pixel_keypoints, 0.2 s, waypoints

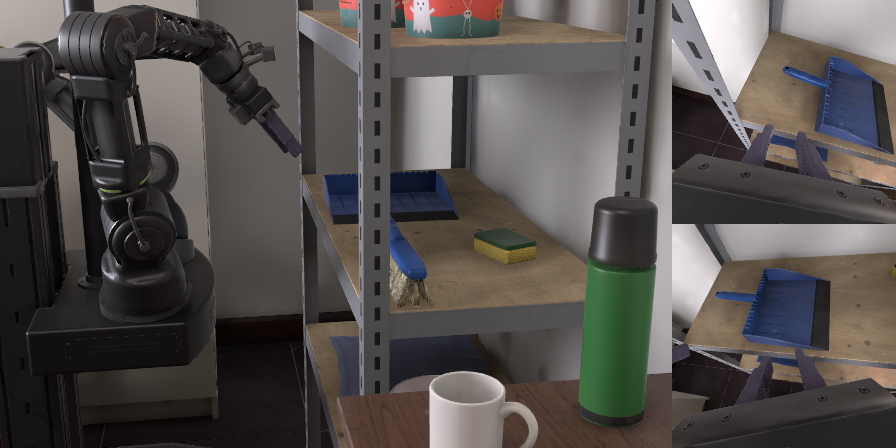R -88 -149 1789, 57 67 48, 44 24 -86, 36. L -115 -194 1995, 63 70 33, 19 27 -94, 36. Camera 1334, -1 -96 -28

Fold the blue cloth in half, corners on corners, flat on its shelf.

R417352507449414507461422507 L410333506448399506445392506
